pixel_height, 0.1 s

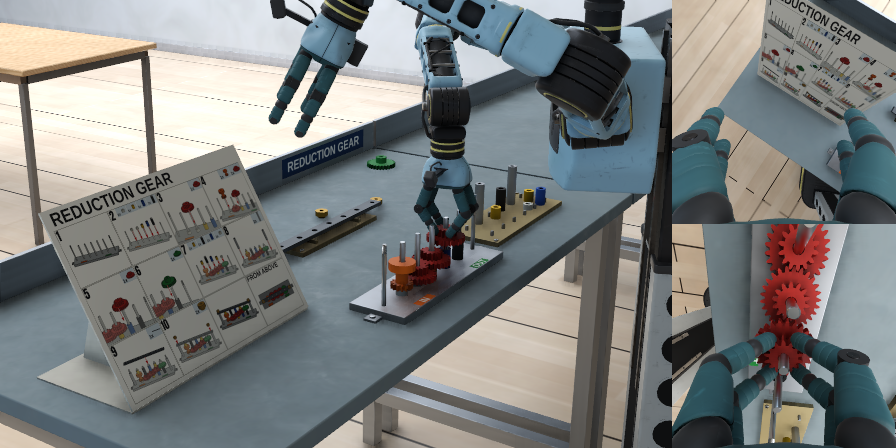R 194 642 1784, 1 100 0, -90 1 44, 12, tips 19 -15 130, 19 14 129, -19 14 130, -19 -15 129. L -59 331 1389, -47 88 1, 3 0 100, 112, tips 19 66 131, 19 -66 131, -19 -66 131, -19 66 131. Base. Camera 733, 0 34 94, 100 0 0

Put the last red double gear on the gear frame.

R445226091500499500488t499510496i501483493m501481491r501520491 L292108402 B500500500
